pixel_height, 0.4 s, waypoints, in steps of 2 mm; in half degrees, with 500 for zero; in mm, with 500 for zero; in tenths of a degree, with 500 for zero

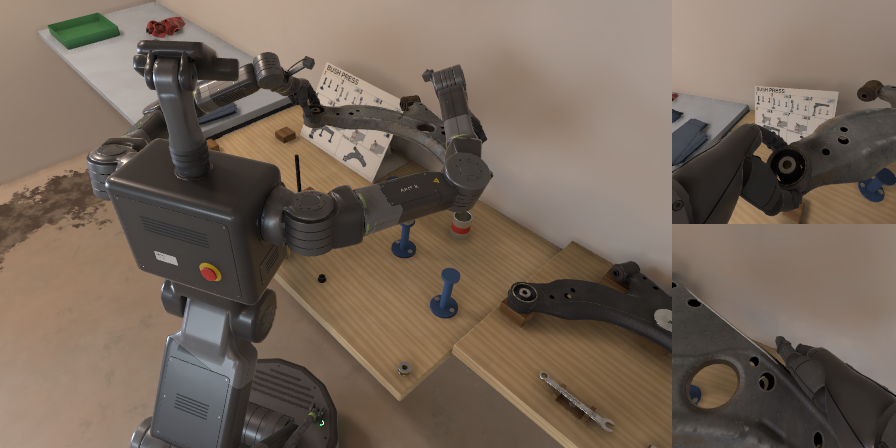R 313 763 1125, -19 98 -9, 88 21 43, 0, tips 65 95 80, 23 81 105, 4 84 111, -14 78 106, -32 69 91. L -75 731 1269, 41 91 -4, -11 0 -99, 63, tips 14 -10 125, 22 -90 128, 6 -88 126, -10 -43 56, -22 -41 51. Base. Camera 1833, -1 68 73, 100 1 0

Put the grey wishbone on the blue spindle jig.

R453144538502500498500i500497497m500500500r500500500l500501500 L313109553501500500485t503471495i499508500m501521495r500500500l501500500 B500500500
